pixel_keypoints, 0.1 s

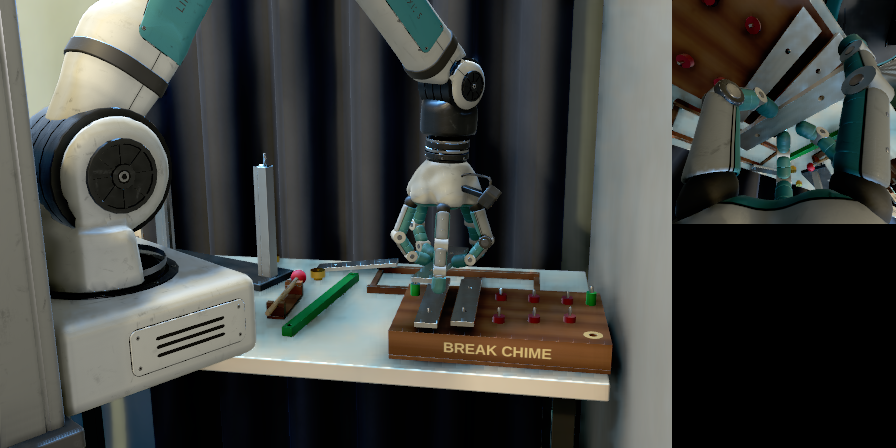R 146 56 1144, -3 97 26, -90 -14 42, 30, tips 0 -24 133, 89 -29 145, 14 17 133, -14 18 133, -91 -30 145. Base. Camera 448, -2 -97 -25

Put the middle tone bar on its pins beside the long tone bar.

R645433491650561496625556487t500514490i501500500m500488494r500489494l500500500 B500500500
